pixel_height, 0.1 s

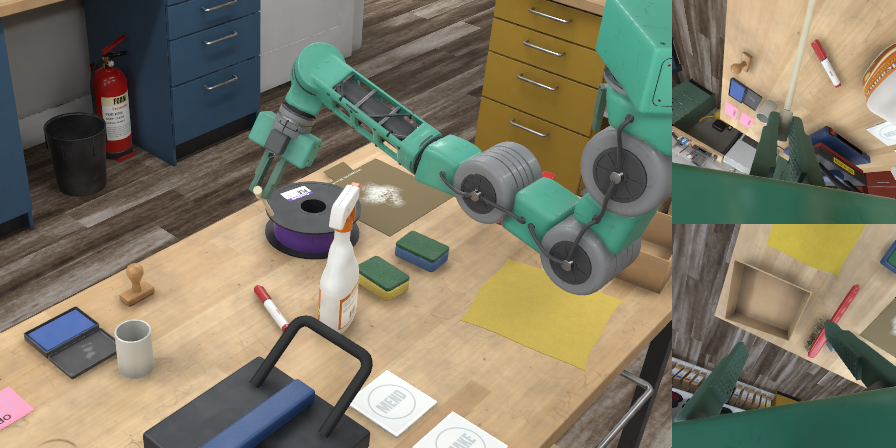R 597 783 1561, 0 100 0, -100 0 -4, 104. L -96 844 1345, -40 88 -25, 86 26 -44, 14. Base. Camera 1081, 3 55 83, 100 -5 0

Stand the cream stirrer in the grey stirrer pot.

R625124298 L228204243489514502494 B500500500
